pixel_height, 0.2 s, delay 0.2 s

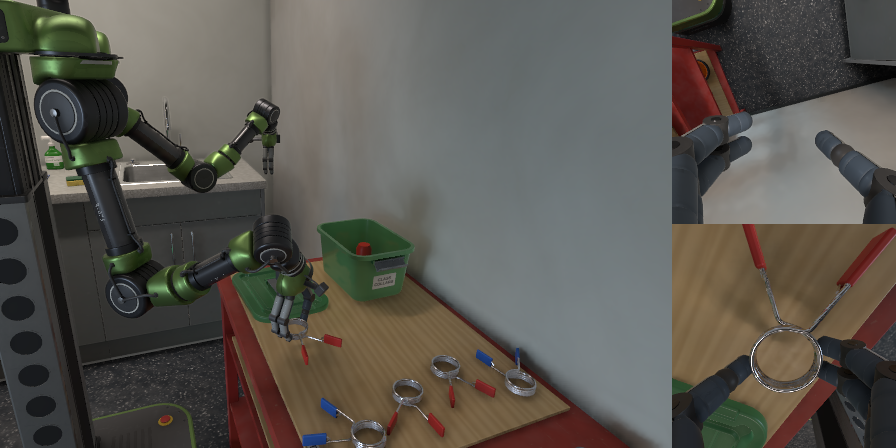R -73 532 831, 0 100 0, -52 0 -86, 51, tips 0 -34 144, 12 35 146, -12 33 146. L -249 378 1705, 0 100 -1, -3 1 100, 54, tips 0 36 146, 12 -35 147, -12 -35 147. Base. Camera 598, 1 33 94, 100 -3 0

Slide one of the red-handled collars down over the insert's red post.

R309317082479469481485t500524493i500479495m500480495 L269167220500500500501t500500500i500499500m500499500 B500500500
